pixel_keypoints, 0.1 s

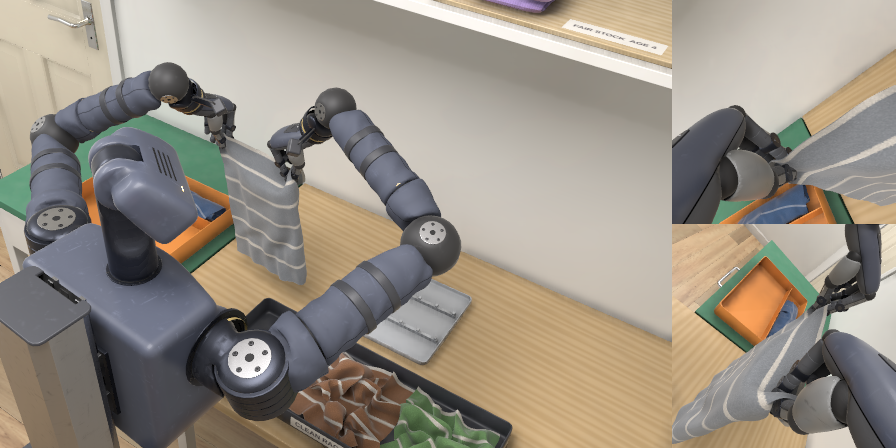R -92 -94 1468, 2 71 71, -83 -38 40, 0, tips 13 38 125, 17 51 125, 6 45 63, -10 43 55, -22 42 50. L -236 -170 1553, 0 73 68, -56 57 -61, 0, tips 15 -47 124, 22 -55 127, 4 -47 124, -12 -47 122, -28 -49 109. Camera 1183, 5 -78 -62

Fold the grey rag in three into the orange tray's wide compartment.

R450356500458430499450425500t506535483i506467480m500500500r500500500l501500500 L381305500383382499391373501t504471484i497524489m501506497r500500500l500500500
